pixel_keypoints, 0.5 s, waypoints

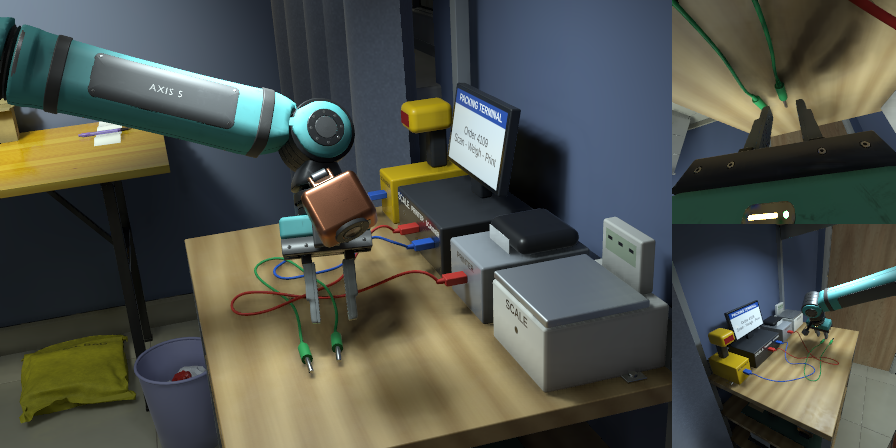R -3 108 1015, 11 98 -17, 99 -10 3, 34. Camera 1338, -9 -93 -37

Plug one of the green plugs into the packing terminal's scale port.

R489523511477667512520660511
